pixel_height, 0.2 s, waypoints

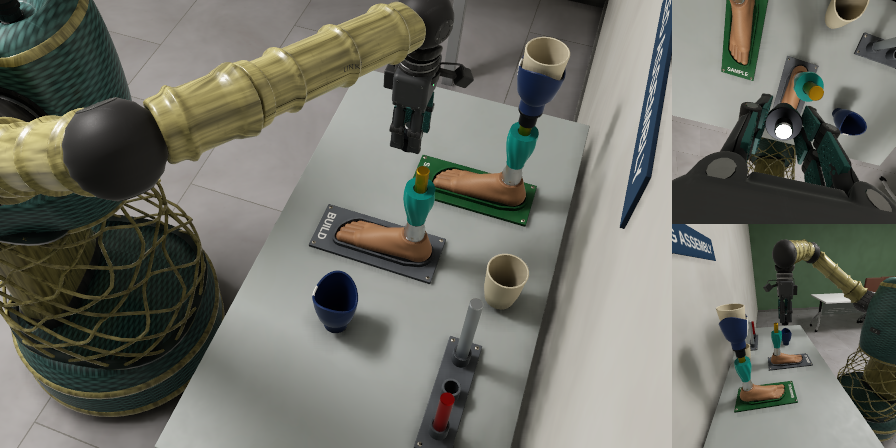R 125 896 872, 0 100 1, -37 0 -93, 40. Base. Camera 1192, 0 80 60, 100 0 0

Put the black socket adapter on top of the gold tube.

R423137316499500500490 B500500500
